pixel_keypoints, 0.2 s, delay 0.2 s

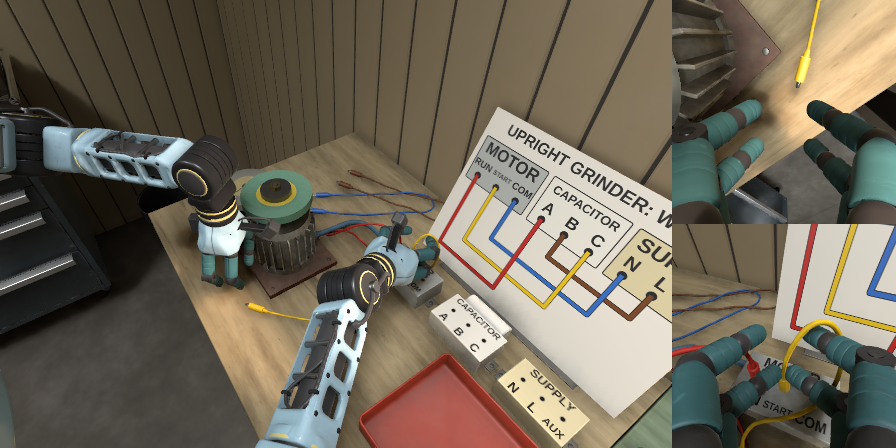R 139 38 736, 55 -24 80, 81 38 -44, 27, tips 19 -21 131, 19 22 131, -19 8 127, -19 -9 127. L -177 78 719, -1 70 72, -15 71 -69, 34, tips 19 25 131, 19 -25 131, -19 -25 131, -19 25 131. Base. Camera 1453, -2 -70 -72

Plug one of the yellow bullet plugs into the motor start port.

R546570515566530512587544515t500499501i500500500m500486492r500514492 L384493500391587497402546502t500500500i500500500m500500500r500499499 B500500500
